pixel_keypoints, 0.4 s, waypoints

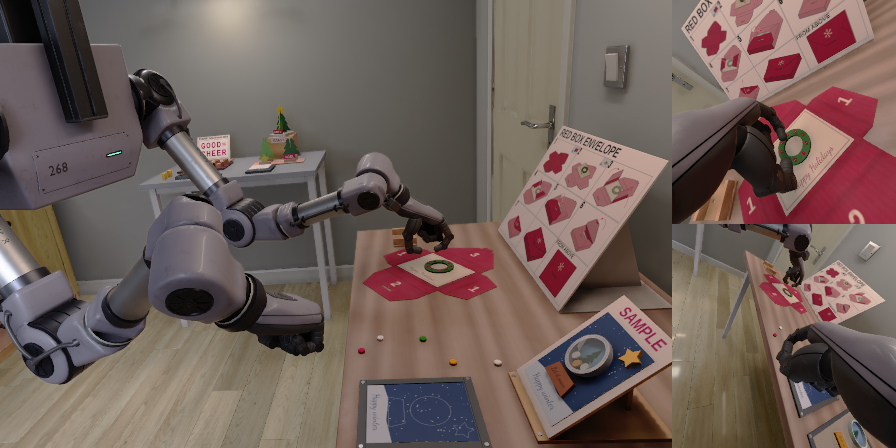R -59 188 602, 14 92 38, 66 -37 65, 0, tips 33 78 95, 26 110 121, 5 40 64, -11 38 59, -27 36 55. L 206 65 1012, 11 94 33, -97 18 -17, 13, tips 16 -27 108, 23 -66 109, 5 -44 73, -11 -40 65, -27 -38 59. Base. Camera 456, -10 -94 -33

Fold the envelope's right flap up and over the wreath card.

R438591501449716498461700503t500500500i500499500m500500500r500500500l500500500 L581466480578544484590541476t500500500i500500500m500500501r500500500l500501501
